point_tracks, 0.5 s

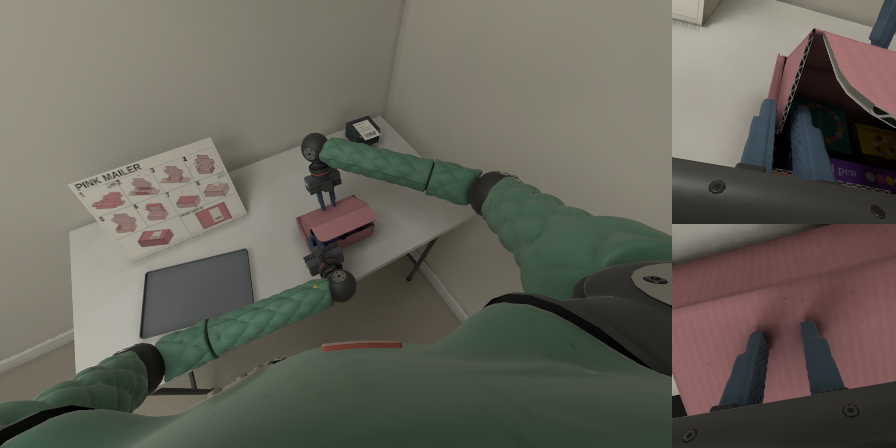R -27 -66 943, 16 78 61, 90 -37 24, 28. L -77 54 889, -43 -55 72, 89 -40 23, 14. Base. Camera 880, 0 -53 -85
0: (320.4, 173.2, 0.870)
1: (320.8, 206.4, 0.937)
2: (333.3, 201.4, 0.949)
10: (326.5, 263.5, 0.803)
11: (316.2, 237.3, 0.893)
12: (306.8, 241.7, 0.885)
base: (0.000, 0.000, 0.000)

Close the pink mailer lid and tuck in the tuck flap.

0: (320.6, 173.3, 0.870)
1: (321.1, 206.5, 0.938)
2: (333.6, 201.6, 0.949)
10: (341.8, 278.6, 0.736)
11: (334.1, 249.0, 0.832)
12: (323.7, 252.7, 0.827)
